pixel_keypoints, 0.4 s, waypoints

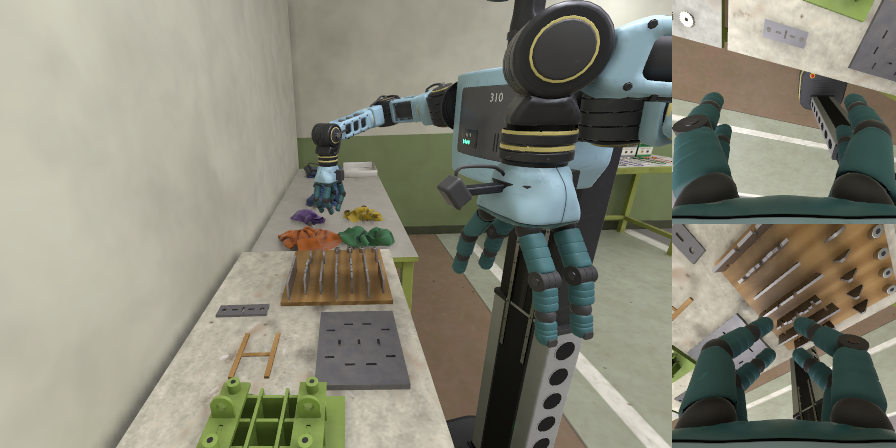R -19 -51 1043, 3 94 35, 58 -30 76, 18, tips 19 -18 131, 19 17 131, -19 17 131, -19 -17 131. L 184 68 351, 3 94 35, -23 -33 92, 112, tips 19 66 131, 19 -66 131, -19 -66 131, -19 66 131. Base. Camera 583, -3 -94 -35

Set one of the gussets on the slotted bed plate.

R493435554494492546495485558t500500500i500500500m500500500r500500500 L692427500635554500726652500 B500500500
